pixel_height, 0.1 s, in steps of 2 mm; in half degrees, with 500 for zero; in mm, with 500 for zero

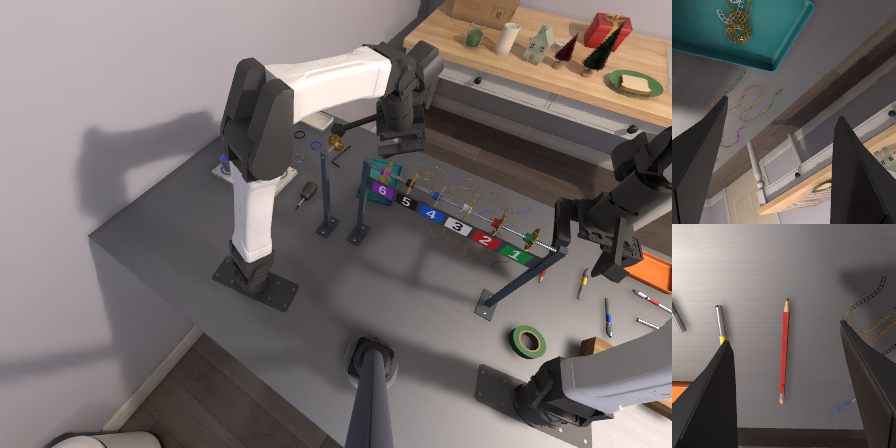R 459 511 238, 1 100 -5, -92 3 40, 75. L 118 483 558, 29 89 37, 0 -38 92, 75. Camera 1482, 0 84 55, 100 0 0

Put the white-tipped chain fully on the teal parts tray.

done
